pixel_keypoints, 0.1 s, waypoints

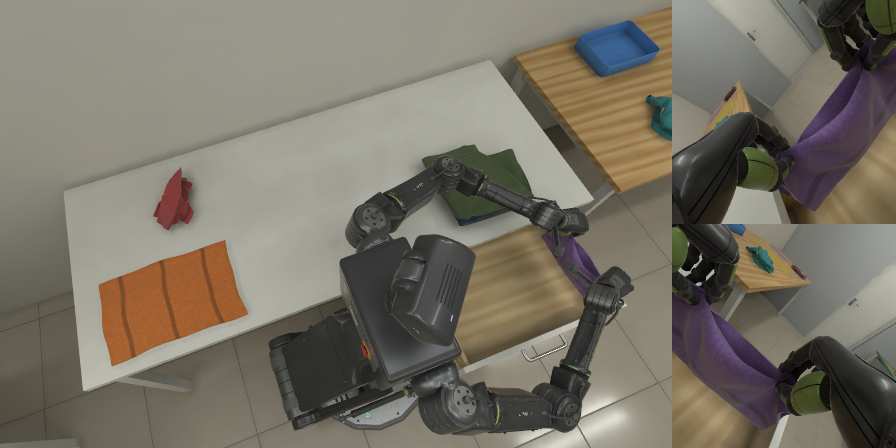R 792 176 1221, 24 31 92, 79 -62 0, 0, tips 16 46 121, 22 61 127, 5 58 126, -13 50 121, -28 52 110. L 731 31 1292, 24 30 92, -97 16 21, 0, tips 20 -48 120, 21 -64 127, 4 -59 126, -12 -53 122, -27 -55 109. Base. Camera 2066, -2 -43 -90

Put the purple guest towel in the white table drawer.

R774578529757592526762586526t504531481i497472487m500486493r500500500l500500500 L739497522725517518732516519t500473484i499528488m500512494r500500500l500500500 B500500499
